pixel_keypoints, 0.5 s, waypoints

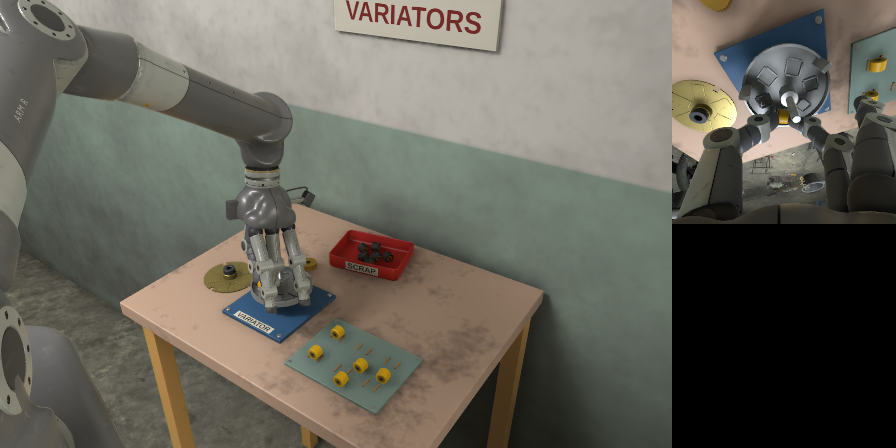R -131 97 1033, -3 95 31, 52 28 -81, 9, tips 0 -18 175, 30 99 175, 0 14 177, -30 95 176. Camera 665, -3 -86 -50

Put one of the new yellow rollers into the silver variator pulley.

R427485501425577498429583505t500499500i500500500m500500500r500500500
